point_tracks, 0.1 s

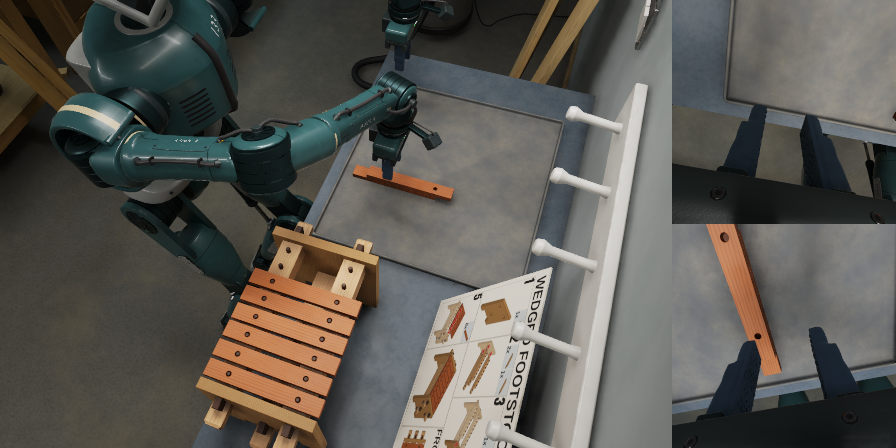R 117 -123 1129, 6 51 86, -38 81 -45, 42. L 151 -373 1223, 7 50 86, -39 81 -44, 30. Base. Camera 1863, -7 -51 -86
0: (392.7, 125.8, 1.026)
1: (395.8, 152.9, 1.143)
2: (385.9, 175.3, 1.115)
10: (403.7, 14.1, 1.119)
11: (397.9, 65.8, 1.212)
12: (405.4, 51.0, 1.234)
base: (0.000, 0.000, 0.000)

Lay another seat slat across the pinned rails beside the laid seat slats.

0: (399.5, 125.0, 1.067)
1: (402.2, 151.1, 1.184)
2: (392.9, 172.7, 1.157)
10: (403.7, 14.0, 1.119)
11: (397.9, 65.8, 1.212)
12: (405.4, 51.0, 1.234)
